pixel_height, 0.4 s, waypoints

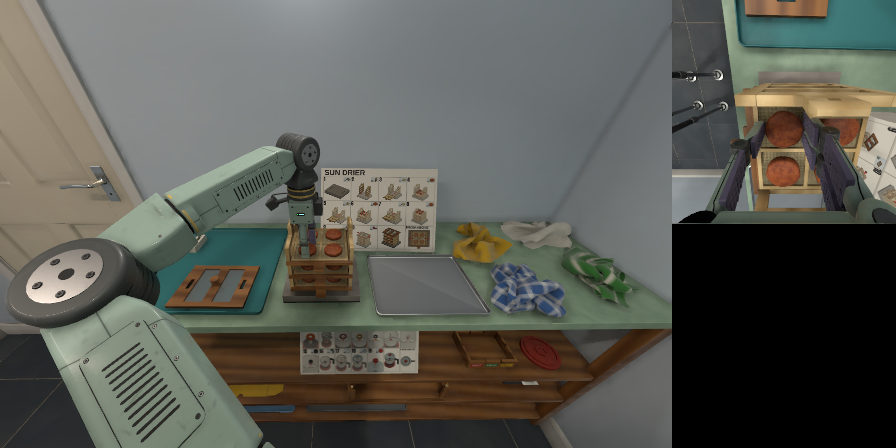R -78 374 468, 0 100 0, -1 0 100, 47. Base. Camera 541, 0 55 84, 100 0 0

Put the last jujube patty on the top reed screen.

R306244168500500500510 B500500500
